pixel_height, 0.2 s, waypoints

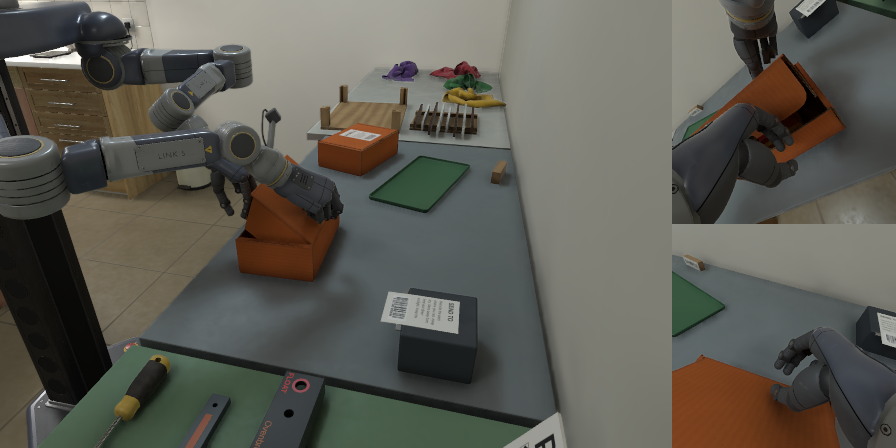R -36 424 829, 9 86 49, 97 3 -22, 19, tips 14 30 125, 24 64 125, 6 64 125, -10 40 66, -21 39 60. L -212 442 868, 4 100 -1, -98 5 22, 18, tips 15 -30 125, 24 -64 125, 7 -63 126, -10 -40 66, -21 -39 59. Base. Camera 539, 0 48 88, 100 1 0

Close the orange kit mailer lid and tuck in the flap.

R310204126495499499504t499496501i501500500m500501501r500500500l500500500 L236208099502500511501t500501500i500501500m499499500r500500500l500500500 B500500500
